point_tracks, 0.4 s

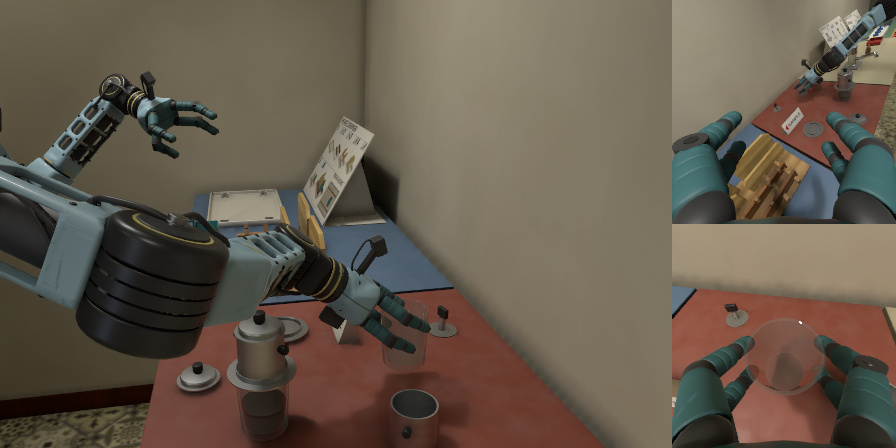R 99 149 800, 75 48 45, 34 30 -89, 61, tips 19 -38 131, 19 39 131, -19 39 131, -19 -37 131. L -286 -179 1061, 80 45 -40, -60 53 -60, 88, tips 19 52 131, 19 -52 131, -19 -52 131, -19 52 131. Base. Camera 498, 0 -95 -32
0: (341.4, 287.9, 0.746)
1: (389.1, 310.3, 0.836)
2: (413.7, 335.4, 0.764)
3: (0.019, -0.038, 0.131)
4: (0.019, 0.039, 0.131)
5: (-0.019, 0.039, 0.131)
6: (-0.019, -0.037, 0.131)
10: (151.2, 110.7, 1.109)
11: (169.9, 144.9, 1.029)
12: (211.0, 121.5, 1.094)
13: (0.019, 0.052, 0.131)
14: (0.019, -0.052, 0.131)
15: (-0.019, -0.052, 0.131)
16: (-0.019, 0.052, 0.131)
base: (0.000, 0.000, 0.000)

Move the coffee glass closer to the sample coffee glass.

0: (281.6, 279.3, 0.783)
1: (342.9, 310.7, 0.846)
2: (348.1, 331.7, 0.784)
3: (0.019, -0.027, 0.129)
4: (0.019, 0.022, 0.129)
5: (-0.019, 0.021, 0.128)
6: (-0.019, -0.020, 0.128)
10: (150.9, 110.5, 1.109)
11: (169.6, 144.8, 1.029)
12: (210.9, 121.3, 1.093)
13: (0.019, 0.053, 0.131)
